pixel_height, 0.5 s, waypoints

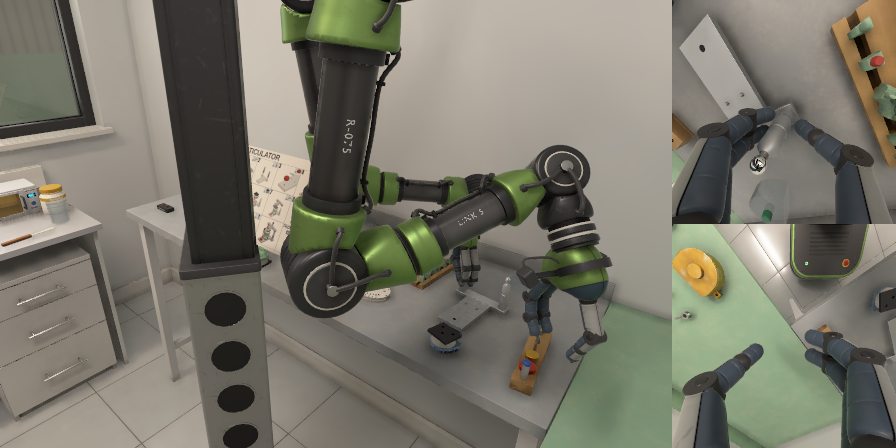R 325 417 519, 0 100 0, -32 0 95, 45, tips 0 -31 145, 12 30 147, -12 30 147. L 329 594 977, 3 97 -25, -14 25 96, 22, tips 0 20 145, 12 -18 146, -12 -21 147. Base. Camera 639, 0 41 91, 100 0 0

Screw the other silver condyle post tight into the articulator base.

R556337222500500500499t500500500i500500500m500500500 L462276047499500500502t500501501i500497501m500501500
